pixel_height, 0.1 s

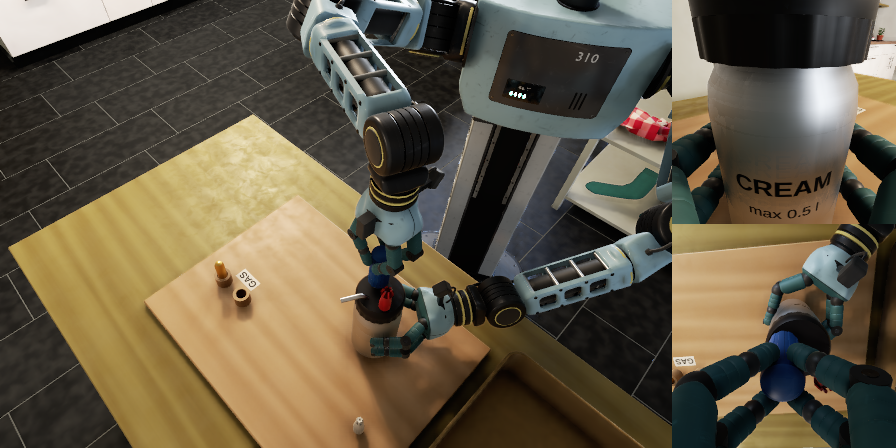R 68 543 375, -2 100 1, 65 2 -76, 4, tips 20 -10 129, 19 10 130, -19 9 130, -19 -10 130. L 65 714 357, -99 10 -12, -12 0 99, 70, tips 19 42 131, 19 -44 131, -19 -45 131, -19 43 131. Base. Camera 793, 0 78 63, 100 0 0

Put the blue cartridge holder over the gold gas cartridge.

R382256249500507500496t499509496i500485493m500485492r500517492 L373321078500500500486t500472496i499544489m499543490r499458489 B500500500
